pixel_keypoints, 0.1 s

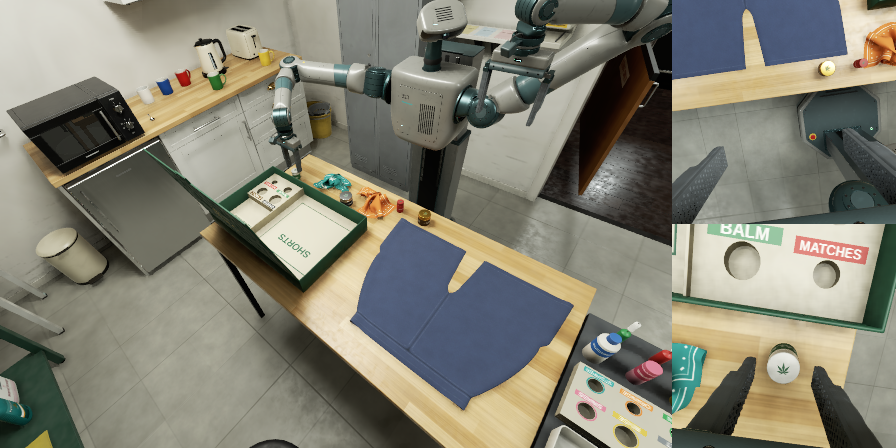R -200 -274 1508, 11 67 74, -74 -44 50, 62. L 472 -310 883, 11 67 74, -75 -44 50, 128. Base. Camera 978, -11 -67 -74

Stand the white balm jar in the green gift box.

R453389514464425513453415513 L679269500640325500694345500 B500500500
